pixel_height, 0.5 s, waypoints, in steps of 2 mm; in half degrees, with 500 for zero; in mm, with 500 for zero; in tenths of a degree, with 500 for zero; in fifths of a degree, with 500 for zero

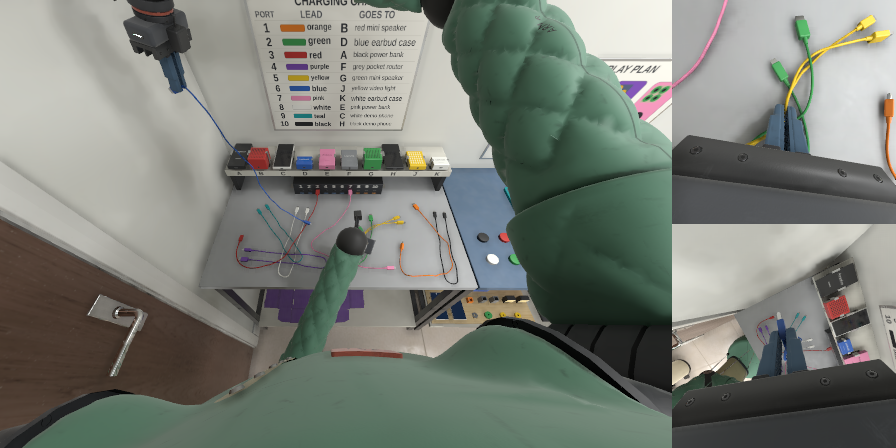R -353 248 560, -22 97 5, 21 0 98, 8. L 88 733 441, 21 83 52, 93 0 -38, 3. Base. Head -9 54. Camera 1550, 0 82 58, 100 0 0

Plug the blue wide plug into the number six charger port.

R177082651500500500492 L359240409500500500497 B500500500
